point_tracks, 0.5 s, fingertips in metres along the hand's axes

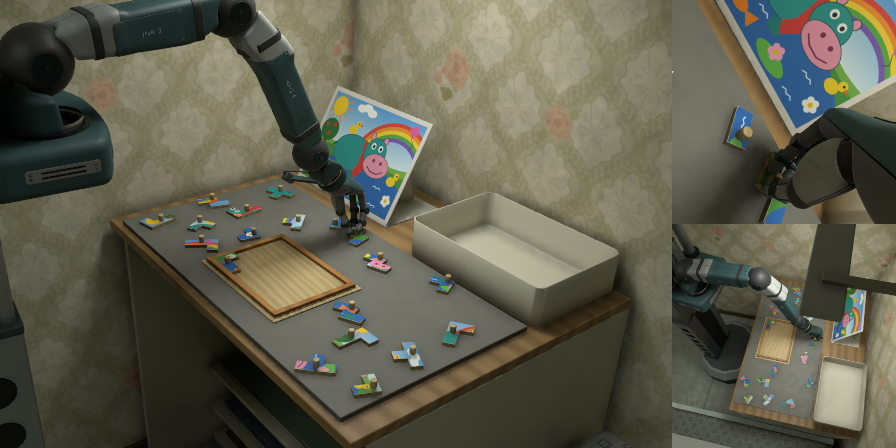R 36 7 1779, 14 93 33, 63 -34 70, 5, tips 15 36 125, 21 57 126, 4 54 126. Camera 850, 2 -89 -45
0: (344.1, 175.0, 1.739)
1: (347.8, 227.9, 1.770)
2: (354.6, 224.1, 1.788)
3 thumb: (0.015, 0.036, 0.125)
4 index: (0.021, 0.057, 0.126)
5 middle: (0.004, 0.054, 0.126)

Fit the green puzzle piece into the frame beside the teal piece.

0: (356.9, 175.8, 1.703)
1: (349.1, 224.2, 1.761)
2: (357.0, 222.4, 1.770)
3 thumb: (0.016, 0.043, 0.123)
4 index: (0.021, 0.051, 0.124)
5 middle: (0.004, 0.054, 0.125)
